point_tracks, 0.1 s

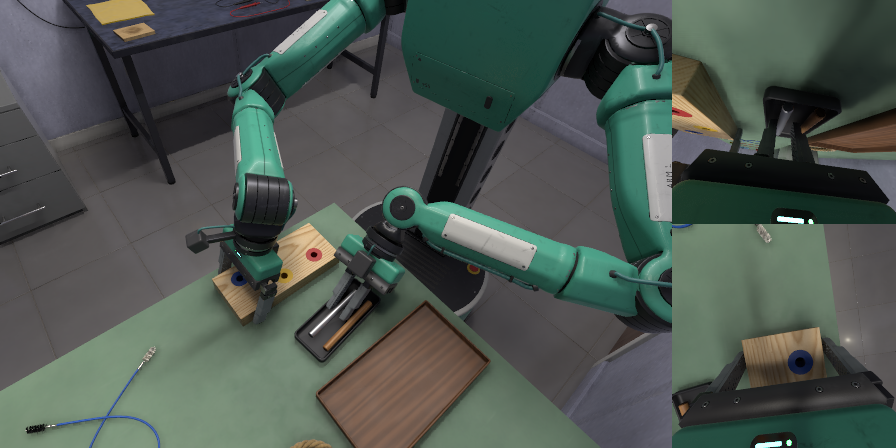R -169 122 666, -30 76 58, -64 -61 46, 110. L 7 148 657, -52 83 18, 74 55 -40, 21. Camera 617, 7 -64 -76
0: (252.1, 242.4, 0.596)
1: (260.5, 317.5, 0.636)
2: (222.3, 266.9, 0.696)
10: (376.0, 250.9, 0.635)
11: (347.6, 314.1, 0.649)
12: (330.6, 299.4, 0.665)

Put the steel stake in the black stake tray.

0: (252.5, 235.5, 0.586)
1: (260.9, 312.4, 0.625)
2: (222.1, 261.4, 0.685)
10: (377.6, 245.1, 0.624)
11: (348.6, 309.6, 0.637)
12: (331.2, 294.7, 0.653)
